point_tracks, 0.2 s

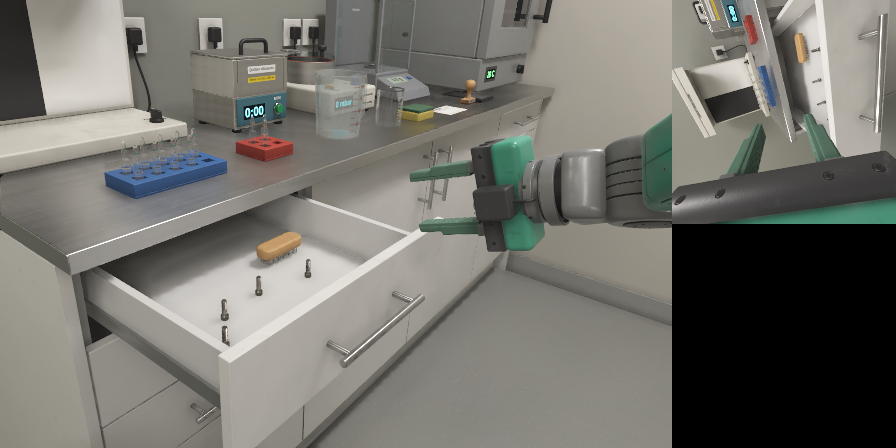R 106 -27 583, -76 4 65, 22 96 20, 49. Base. Camera 437, 5 -91 -41
0: (530.8, 191.3, 0.505)
1: (420.8, 170.4, 0.576)
2: (431.7, 228.0, 0.590)
base: (0.000, 0.000, 0.000)

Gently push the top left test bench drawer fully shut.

0: (530.2, 194.1, 0.506)
1: (420.5, 173.0, 0.577)
2: (431.4, 230.3, 0.591)
